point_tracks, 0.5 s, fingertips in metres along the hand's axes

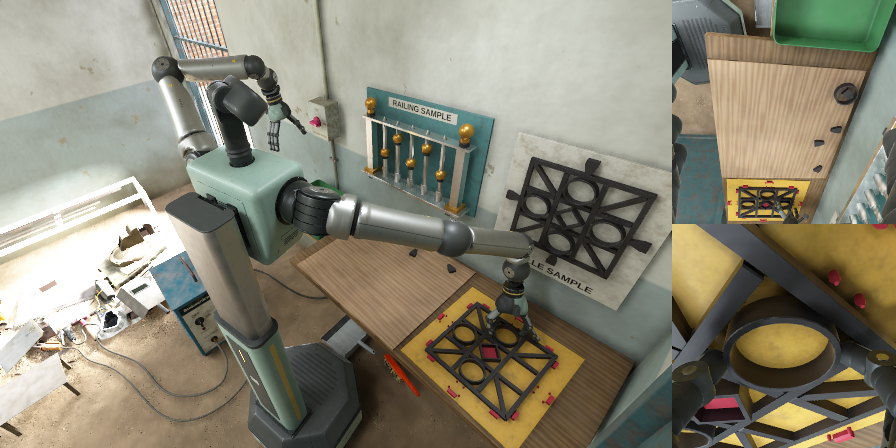R 562 354 1113, 6 93 35, 99 0 -16, 71, tips 0 -46 145, 23 79 145, 0 43 147, -23 83 143. L -188 -341 1358, 26 79 55, 73 -54 42, 126, tips 0 76 145, 23 -74 147, 0 -74 147, -23 -74 147. Base. Camera 1058, -10 -77 -63
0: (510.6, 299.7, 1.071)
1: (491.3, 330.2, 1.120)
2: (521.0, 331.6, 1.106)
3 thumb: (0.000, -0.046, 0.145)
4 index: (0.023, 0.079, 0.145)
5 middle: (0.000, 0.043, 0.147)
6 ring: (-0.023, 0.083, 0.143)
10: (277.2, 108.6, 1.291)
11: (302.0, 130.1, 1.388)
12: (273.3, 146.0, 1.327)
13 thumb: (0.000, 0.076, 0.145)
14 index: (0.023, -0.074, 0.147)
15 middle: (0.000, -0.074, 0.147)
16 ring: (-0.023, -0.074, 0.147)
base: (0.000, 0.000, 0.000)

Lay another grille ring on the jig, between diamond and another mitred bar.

0: (511.1, 298.1, 1.066)
1: (491.3, 328.8, 1.116)
2: (522.1, 330.2, 1.101)
3 thumb: (0.000, -0.048, 0.145)
5 middle: (0.000, 0.044, 0.147)
6 ring: (-0.023, 0.084, 0.144)
10: (277.3, 108.6, 1.291)
11: (302.1, 130.1, 1.388)
12: (273.4, 145.9, 1.327)
